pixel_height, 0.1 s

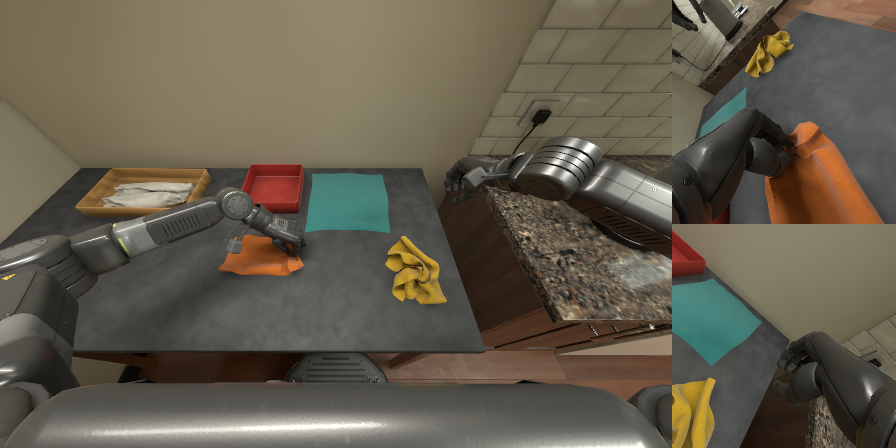R 287 390 388, -2 99 14, -13 -14 98, 22, tips 15 29 124, 21 65 125, 4 65 125, -13 65 122, -28 67 109. L -129 575 332, 0 100 0, -100 0 0, 0, tips 16 -37 124, 23 -52 126, 3 -52 125, -13 -51 122, -29 -53 110. Base. Head 0 53. Camera 593, 0 80 60, 100 0 0

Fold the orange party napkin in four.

R453193203500500500501t500500500i500501501m500500500r500500500l500500500 L293251018500500500539t499521501i499477501m501478501r500477500l501475500 B500500500
